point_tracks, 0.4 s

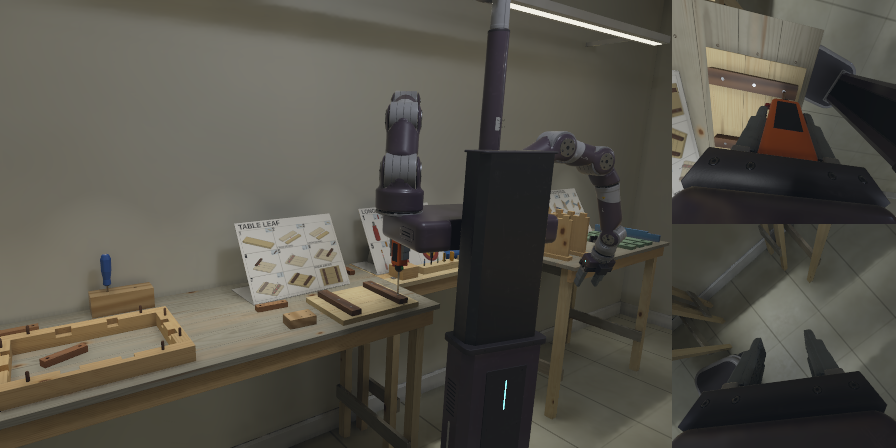R 913 210 1661, -5 77 63, 100 1 7, 55. L 218 105 1565, -1 98 21, 56 18 -81, 46. Base. Camera 1414, 2 -98 -20
0: (599.0, 256.8, 1.586)
1: (575.3, 280.7, 1.659)
2: (595.1, 280.7, 1.664)
10: (399.8, 219.2, 1.540)
11: (405.1, 255.7, 1.538)
12: (392.2, 251.2, 1.592)
base: (0.000, 0.000, 0.000)

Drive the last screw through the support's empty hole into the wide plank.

0: (598.8, 256.7, 1.586)
1: (575.2, 280.6, 1.659)
2: (595.0, 280.6, 1.664)
10: (399.8, 221.9, 1.541)
11: (404.0, 258.0, 1.542)
12: (393.1, 254.2, 1.588)
